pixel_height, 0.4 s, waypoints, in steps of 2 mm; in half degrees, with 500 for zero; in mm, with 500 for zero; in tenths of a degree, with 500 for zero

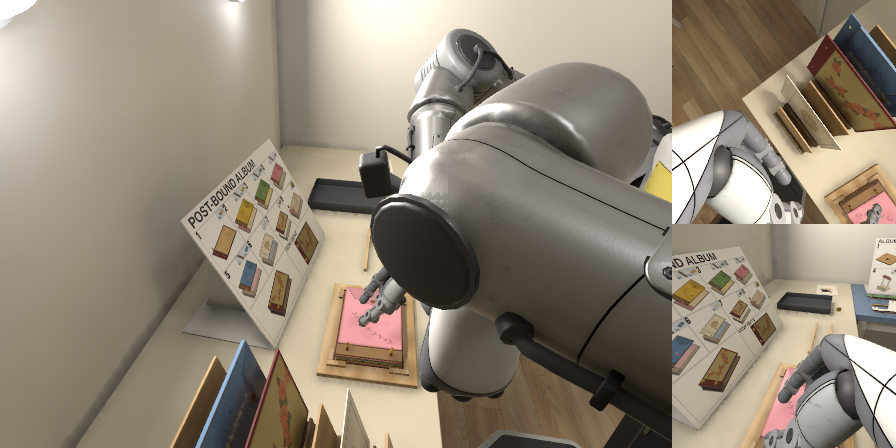R 68 465 505, -56 82 7, 12 0 99, 19, tips 15 27 135, 17 77 137, 6 47 88, -11 43 71. L 104 287 283, 9 65 76, 7 -76 64, 10, tips 15 -31 134, 17 -69 135, 7 -47 80, -11 -43 71. Base. Camera 1411, 2 52 86, 100 -4 0

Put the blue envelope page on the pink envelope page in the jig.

R365307473500500500585t494463498i508536498m501564548r500500500 L431328562500500500501t500500500i500499500m500500500r500500500 B500500500
